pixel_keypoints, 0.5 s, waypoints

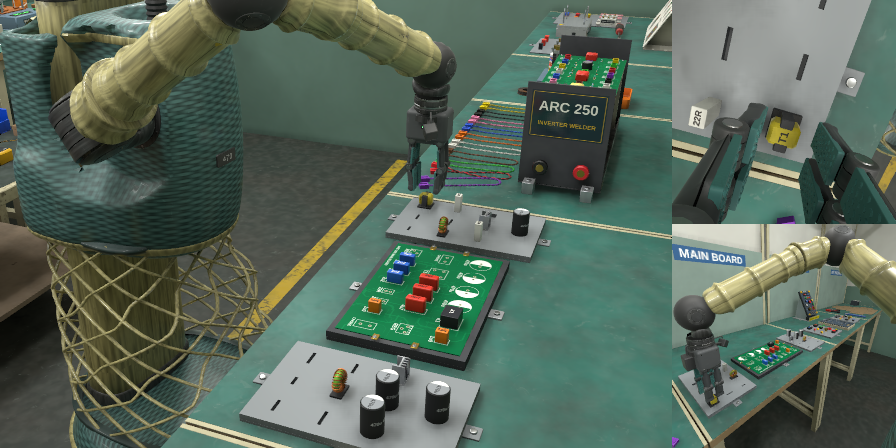R 181 -88 1537, 0 90 43, -92 -16 35, 37. Base. Camera 639, 0 -90 -43

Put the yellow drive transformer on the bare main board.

R591370508 B500500500
